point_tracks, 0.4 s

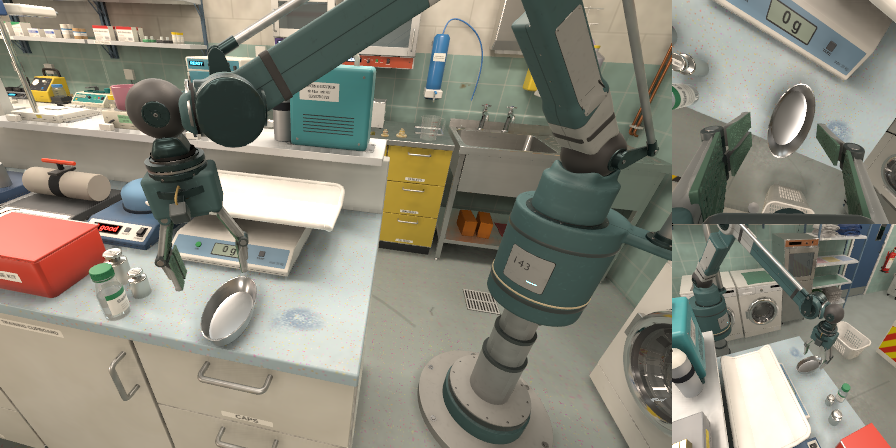R -247 88 627, 5 85 52, 96 -18 20, 108. Camera 1420, 4 -87 -49
0: (193.6, 215.0, 0.564)
1: (176.4, 273.8, 0.615)
2: (243.7, 260.6, 0.640)

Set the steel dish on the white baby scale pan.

0: (212.6, 228.0, 0.571)
1: (185.9, 279.2, 0.629)
2: (259.2, 280.8, 0.630)
